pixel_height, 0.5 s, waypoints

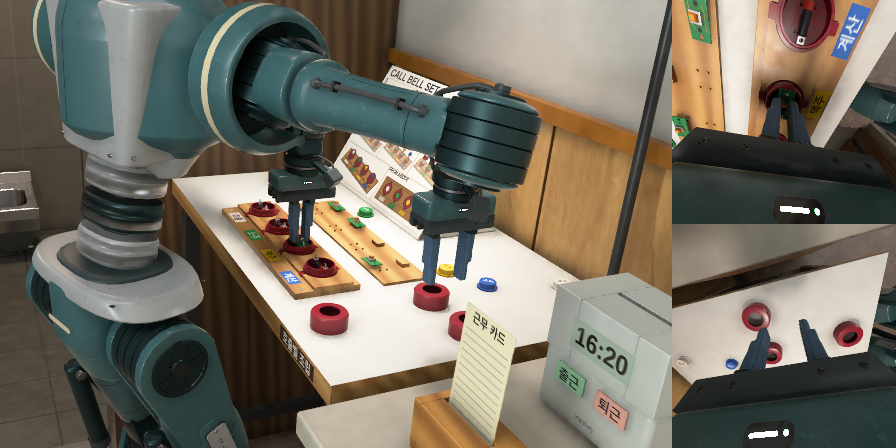R 188 458 983, 0 100 0, -91 0 -42, 42. L -30 528 1259, 0 100 0, -91 0 -42, 11. Base. Camera 575, 3 37 93, 100 -7 0

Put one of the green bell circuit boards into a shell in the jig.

R444272116 L299233046500500500515 B500500500
